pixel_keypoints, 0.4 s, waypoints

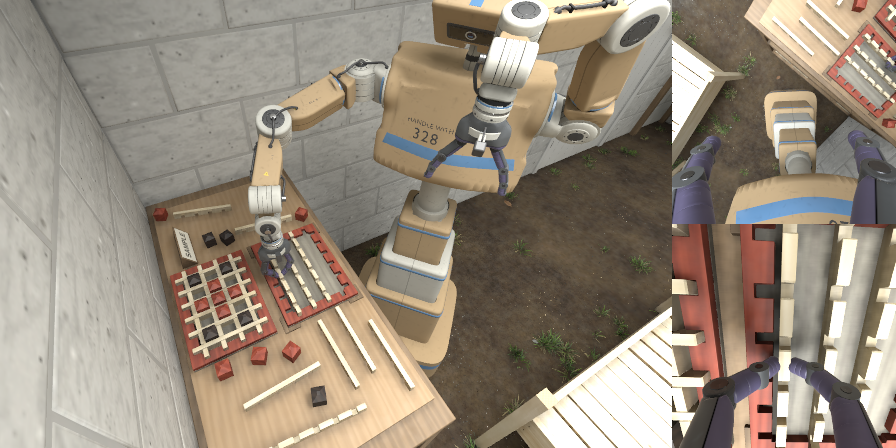R -173 150 1050, 1 68 73, 88 -35 32, 6, tips 0 -11 145, 0 11 146. L 265 -89 704, -1 68 73, -93 -27 24, 126, tips 0 75 146, 0 -74 147. Base. Camera 1718, 1 -69 -73

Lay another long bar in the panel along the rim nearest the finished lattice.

R438538503441575505446572502t500518491i500473485 L646357500592422500664447500 B500500500
